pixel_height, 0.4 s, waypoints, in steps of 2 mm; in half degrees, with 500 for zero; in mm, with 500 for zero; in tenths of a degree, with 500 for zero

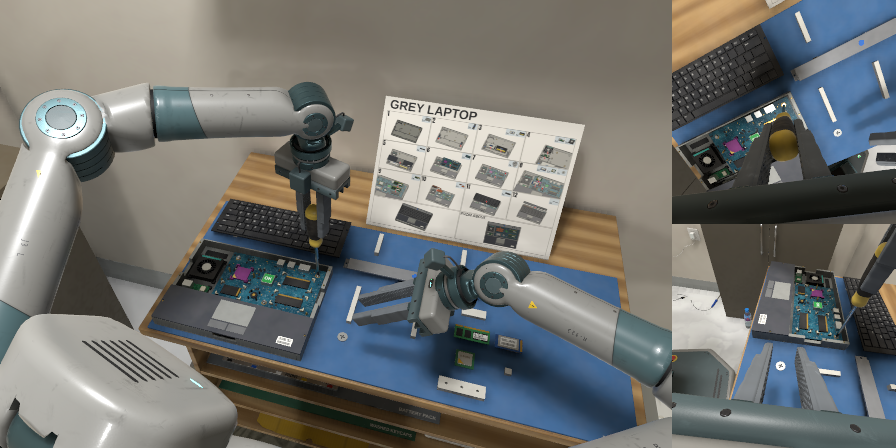R 47 756 522, -76 61 21, 27 1 96, 32. L -44 701 676, 0 100 0, 84 0 -55, 29. Base. Camera 1696, 0 72 70, 100 0 0

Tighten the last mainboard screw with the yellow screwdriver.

R363308470 L312225497499620500491 B500500500
